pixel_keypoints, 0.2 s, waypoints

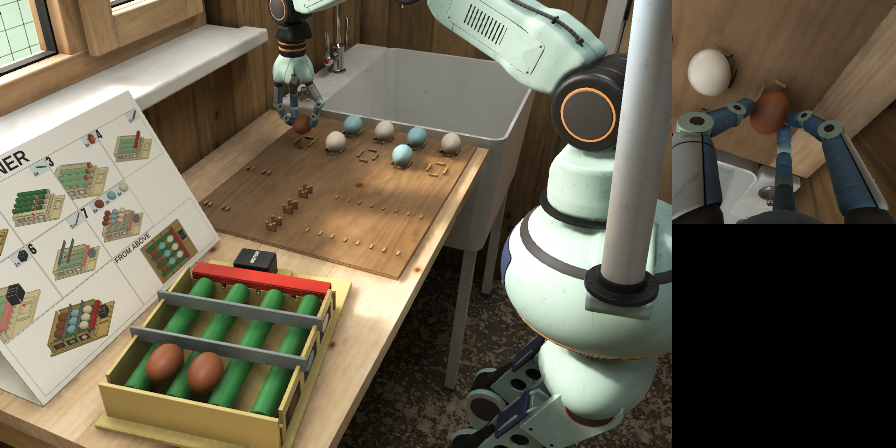R -94 -243 1437, 0 84 54, -91 -23 35, 29, tips 0 -46 147, 10 6 147, -9 5 147. Base. Camera 650, 0 -84 -55

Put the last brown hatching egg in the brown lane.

R455262484464341486451338483t500510498i496495497m504494497
